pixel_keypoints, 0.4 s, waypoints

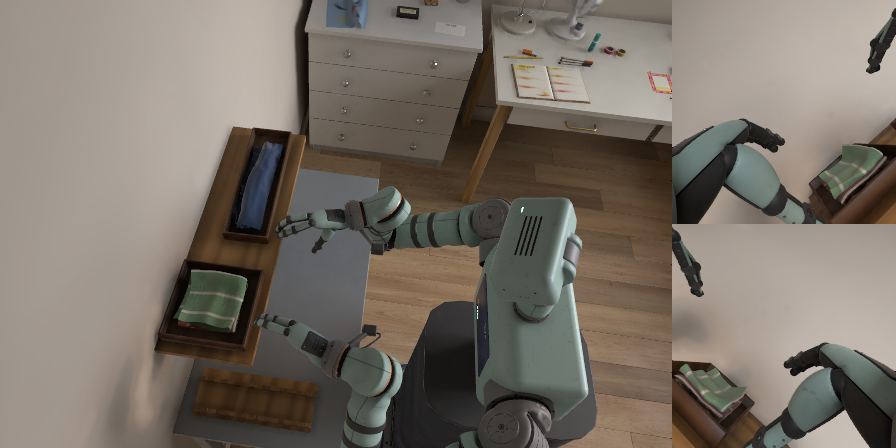R -79 37 1049, -70 55 45, -69 -38 -61, 81, tips 13 -11 103, 18 89 104, 4 90 105. L -105 202 935, -63 8 77, 67 56 49, 81, tips 13 10 103, 18 -88 105, 3 -89 106. Base. Camera 2111, 4 -55 -83

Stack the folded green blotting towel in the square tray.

R514462510490521510457494510t500500500i500500500m500500500 L493683483471690484433654482t500500500i500499500m500500500 B500501500
